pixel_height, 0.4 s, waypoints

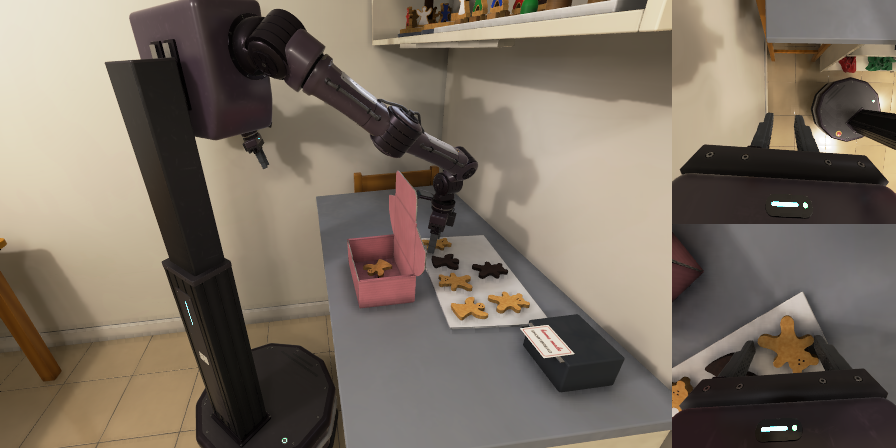R 284 583 967, -11 99 5, 42 0 91, 85. L -325 422 1404, 30 96 1, 2 0 -100, 30. Base. Camera 607, -3 46 89, 100 6 0

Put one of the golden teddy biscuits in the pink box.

R433241025500500500494 L264163185500500500500 B500500500
